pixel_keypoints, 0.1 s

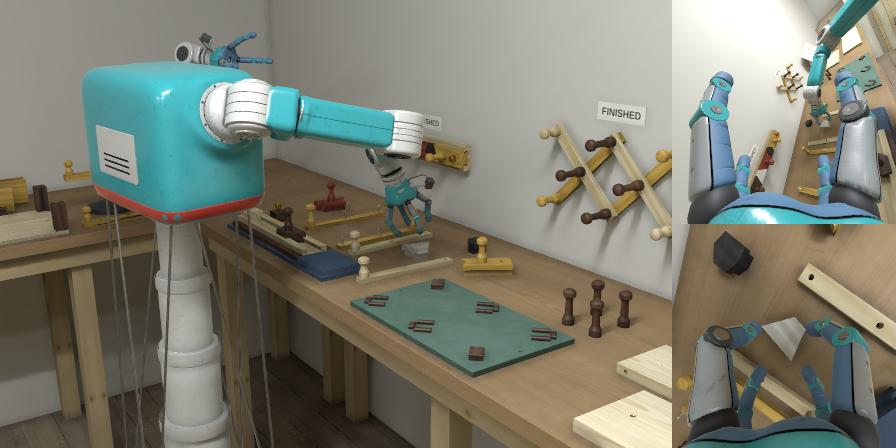R 195 3 2052, 38 85 36, -88 45 -13, 66, tips 0 -40 123, 39 0 123, 0 39 123, -40 0 123. L -218 -420 2146, 85 19 -50, -53 25 -81, 126, tips 0 73 123, 73 0 123, 0 -73 123, -73 0 123. Base. Camera 1519, -3 -96 -29

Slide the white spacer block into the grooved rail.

R559440501593490501560515500t500501500i500500500m500500500r500500500 L381254500 B500500500
